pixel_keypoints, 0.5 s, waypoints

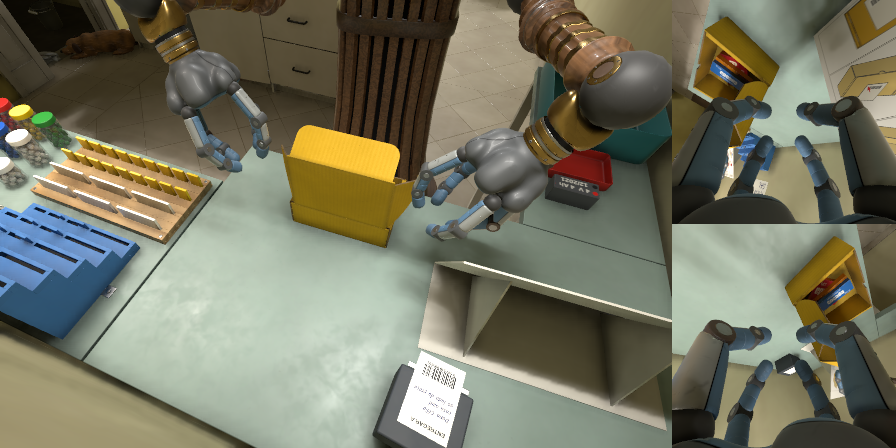R -169 -135 640, 41 74 54, 83 -5 -56, 54, tips 0 -37 178, 37 0 179, 0 37 179, -37 0 178. L 175 -20 585, -52 45 72, 80 55 23, 54, tips 0 37 179, 37 0 179, 0 -36 179, -36 0 179. Base. Camera 1463, 1 -58 -82

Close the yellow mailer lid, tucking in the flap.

R380321515404412513431404515t500500500i500500500m500500500r500500500 L646417509605493507573457508t500500500i500500500m500499500r500500500 B500500500
